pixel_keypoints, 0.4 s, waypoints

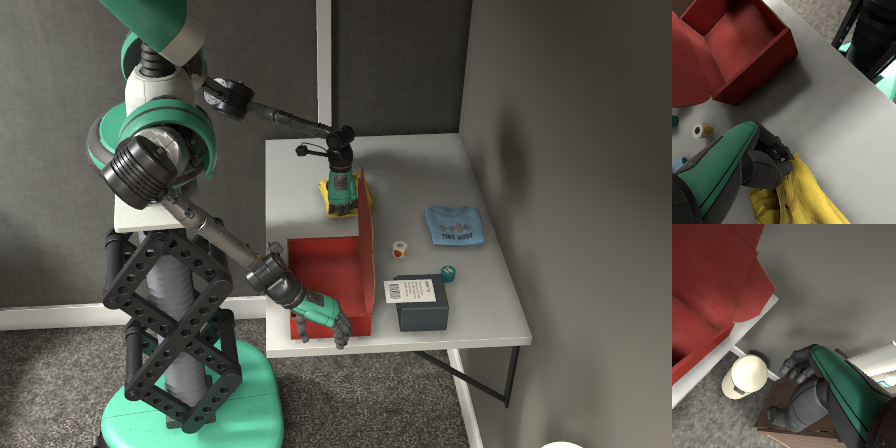R -29 230 1706, 0 79 61, 100 -5 8, 50, tips 15 14 125, 21 79 125, 4 79 125, -13 80 121, -28 82 109. L -5 -47 2267, -5 40 92, -7 -92 40, 0, tips 16 -45 123, 22 -55 127, 3 -48 123, -13 -52 122, -29 -54 110. Base. Camera 1381, 0 -79 -61

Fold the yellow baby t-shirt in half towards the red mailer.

R484601500466667500503663500t500500500i500499500m500500500l500500500 L499442499497461501498486495t499521502i499486498m501478502r501483500l501484499 B500500500
